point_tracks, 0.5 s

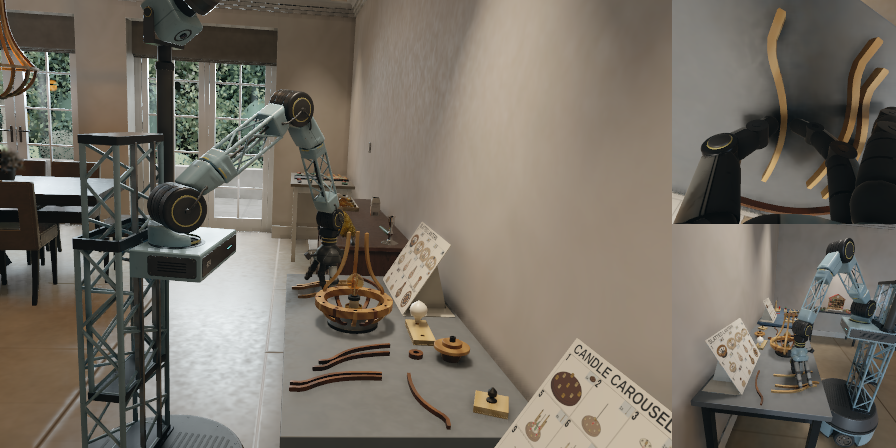R -36 249 2061, -5 98 20, -46 -20 87, 15, tips 0 -20 176, 30 122 159, 0 18 178, -30 125 157. Base. Camera 674, 5 -98 -20
0: (327.3, 257.1, 2.037)
1: (327.8, 288.2, 2.046)
2: (323.9, 285.5, 2.076)
3: (0.000, -0.020, 0.176)
4: (0.030, 0.122, 0.159)
5: (0.000, 0.018, 0.178)
6: (-0.030, 0.125, 0.157)
base: (0.000, 0.000, 0.000)

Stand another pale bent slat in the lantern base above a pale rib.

0: (327.3, 257.9, 2.037)
1: (326.9, 288.4, 2.052)
2: (324.6, 286.9, 2.069)
3: (0.000, -0.014, 0.176)
4: (0.030, 0.125, 0.157)
5: (0.000, 0.011, 0.178)
